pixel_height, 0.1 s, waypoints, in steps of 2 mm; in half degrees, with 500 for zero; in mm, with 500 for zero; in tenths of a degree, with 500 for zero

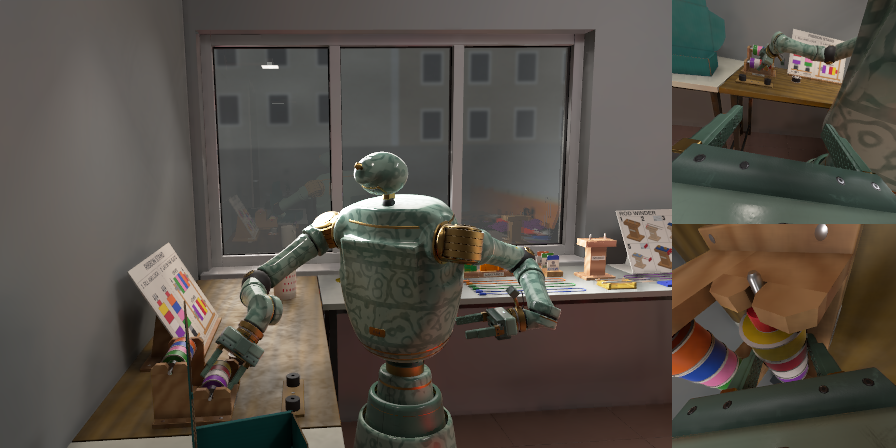R -298 545 1173, -51 67 -54, 77 64 7, 59. L 337 476 1322, -99 15 2, 2 4 100, 110. Base. Camera 1419, 0 14 99, 100 2 0

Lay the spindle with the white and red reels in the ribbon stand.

R215381436500501500513 L464326472 B500500499
